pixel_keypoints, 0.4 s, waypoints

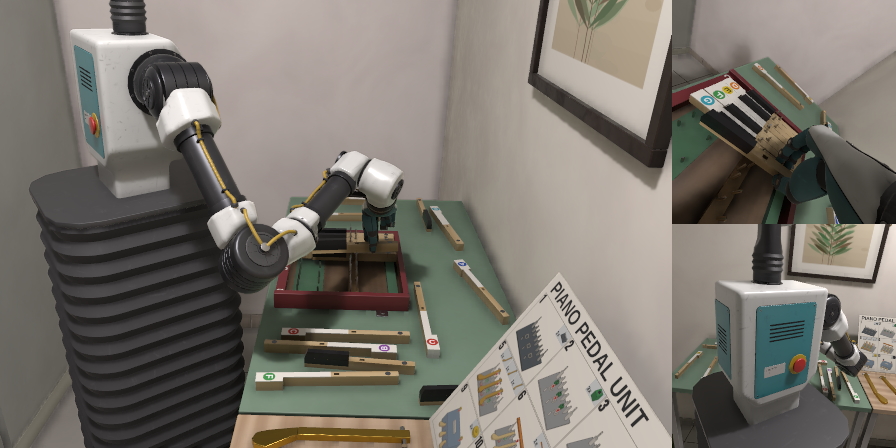R 82 45 1314, 4 89 45, -2 -45 89, 7, tips 15 35 124, 23 58 125, 6 57 125, -10 43 56, -22 42 51. Base. Camera 665, 2 -91 -42

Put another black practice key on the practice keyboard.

R531463503534538506535531501t500514495i499493498m500492496r500500500l501499501 B500500500
